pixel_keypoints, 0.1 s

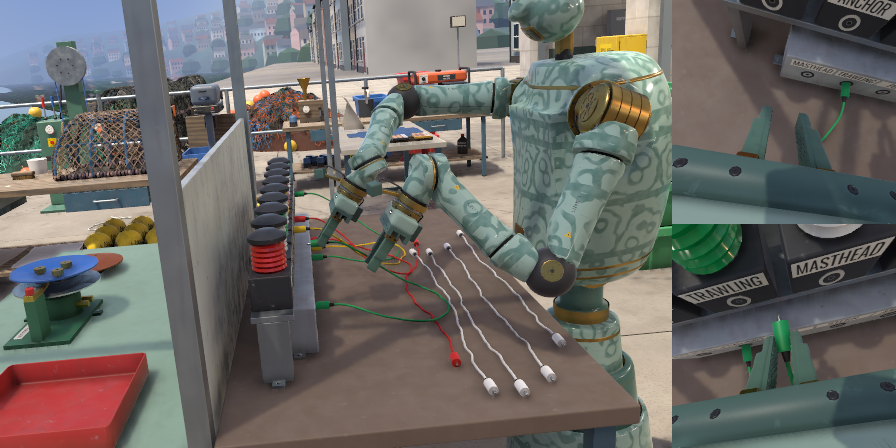R -32 38 1530, -51 84 18, -5 -24 97, 16. L 74 77 1306, -51 83 20, -5 -26 96, 27. Base. Camera 593, -7 -96 -25

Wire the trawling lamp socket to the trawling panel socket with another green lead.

R511458499486524504485521494 L567481500534550500537561500 B500500500
